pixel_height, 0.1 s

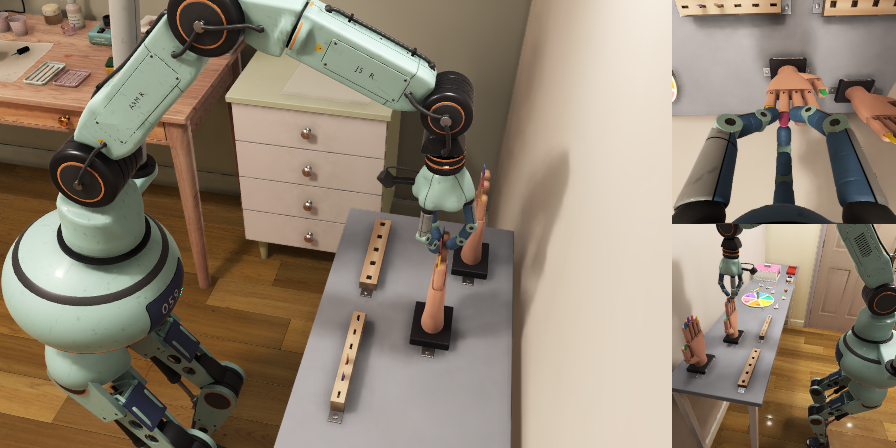R 178 710 804, 7 100 -2, 68 -4 73, 16, tips 0 -15 146, 13 8 147, -15 8 147. Base. Camera 938, 1 64 77, 100 -1 0

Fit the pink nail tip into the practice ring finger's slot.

R441236236501500503499t500500500i500500500m501500500 B500500500
